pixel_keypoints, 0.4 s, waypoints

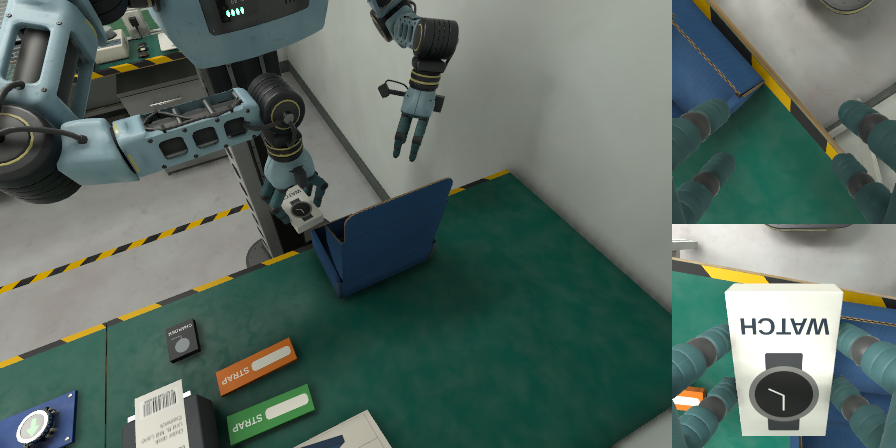R -78 -39 641, 4 61 79, 83 -46 31, 52, tips 19 -34 130, 19 34 131, -19 34 131, -19 -34 131. L 168 -181 748, -9 77 63, 34 -57 74, 61, tips 19 39 131, 19 -39 131, -19 -39 131, -19 39 131. Base. Camera 659, -5 -61 -79

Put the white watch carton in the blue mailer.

R520366550508444550530429537t500511498i500482496m500481496r500518496 L585304501573373501568394501t500500500i500500500m500500500r500500500 B500500500
